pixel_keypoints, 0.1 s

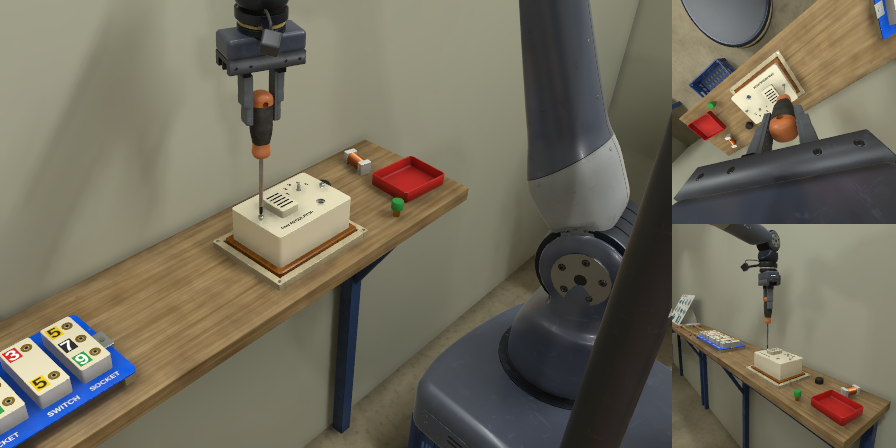R -105 -156 1023, -6 81 59, -87 24 -43, 31. Base. Camera 720, 4 -82 -57

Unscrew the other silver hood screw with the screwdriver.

R423210499439334490409332510 B500500500
